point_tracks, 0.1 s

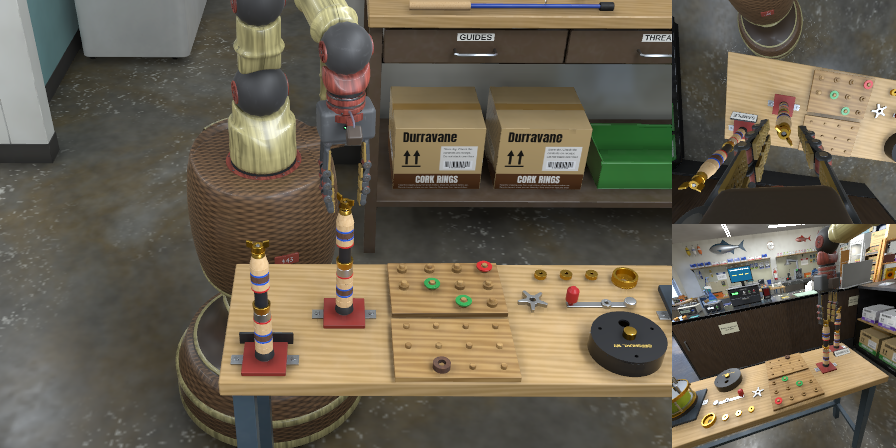R 16 -51 1550, 0 81 58, 98 -12 16, 45. Base. Camera 1153, 0 -81 -59
0: (344.7, 134.3, 1.480)
1: (326.1, 195.9, 1.545)
2: (362.5, 191.8, 1.555)
base: (0.000, 0.000, 0.000)

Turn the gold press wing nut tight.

0: (344.7, 134.4, 1.480)
1: (336.5, 194.8, 1.548)
2: (352.3, 193.0, 1.552)
